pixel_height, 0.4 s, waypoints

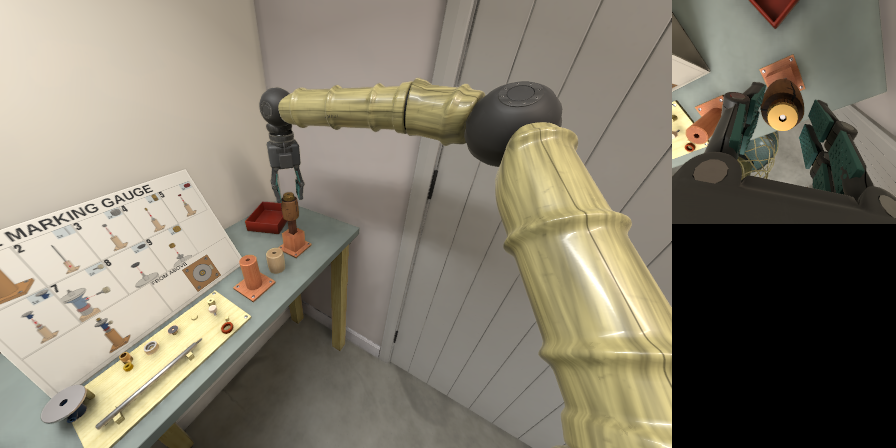R -142 326 649, 0 100 1, 95 0 30, 50. Base. Camera 537, 0 56 83, 100 0 0

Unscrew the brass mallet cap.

R287191212500591501500 B500500500
